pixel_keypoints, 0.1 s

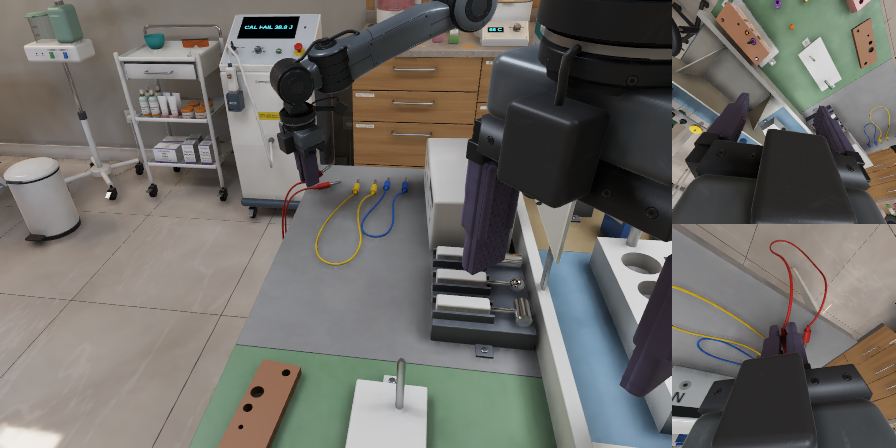R -56 -97 1018, 12 79 61, -55 -46 70, 13. L 118 39 261, 4 83 55, -51 -46 73, 94. Base. Camera 540, -4 -83 -55

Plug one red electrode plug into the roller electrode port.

R464354453474440459471433451 L781272500 B500500500
